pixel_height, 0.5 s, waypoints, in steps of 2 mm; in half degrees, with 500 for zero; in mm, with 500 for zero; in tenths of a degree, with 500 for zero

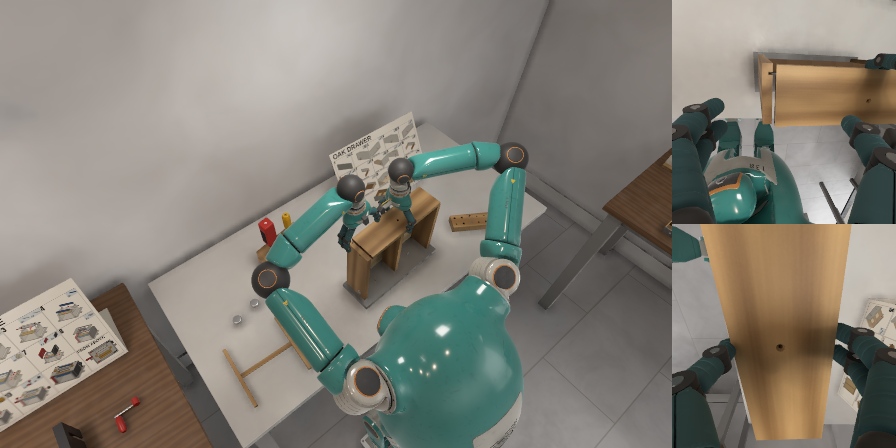R 180 1109 845, 5 100 3, -66 1 75, 88, tips 0 -54 146, 12 52 147, -12 52 147. L 59 1040 745, 15 98 13, 74 -19 65, 112, tips 0 65 146, 12 -64 147, -12 -64 147. Base. Camera 1403, -1 80 60, 100 2 0

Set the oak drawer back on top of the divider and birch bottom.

R395219147500500500485t500535495i500471497m500473497 L360232182500500500501t500501500i500500500m500500500 B500500500
